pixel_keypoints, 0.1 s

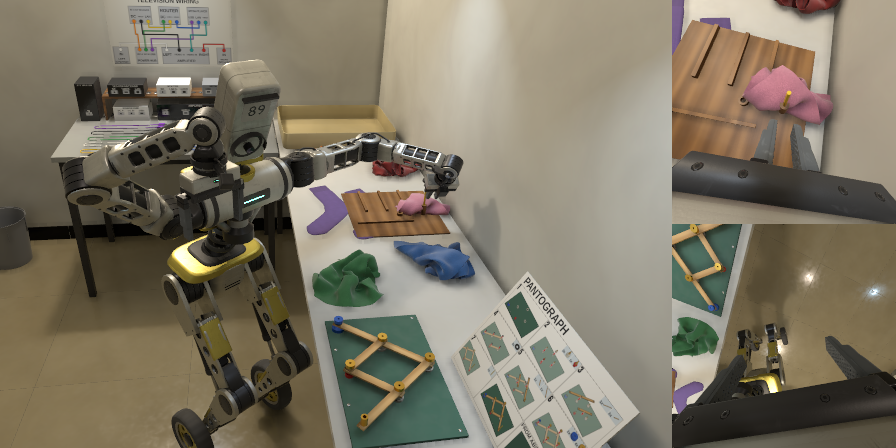R -250 -1 1118, -5 86 51, -70 33 -63, 110. L 343 -102 1941, -14 40 91, 98 -3 17, 20. Base. Camera 999, 5 -86 -51

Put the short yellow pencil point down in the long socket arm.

R374418500 L602433516597457515586457515 B500500500
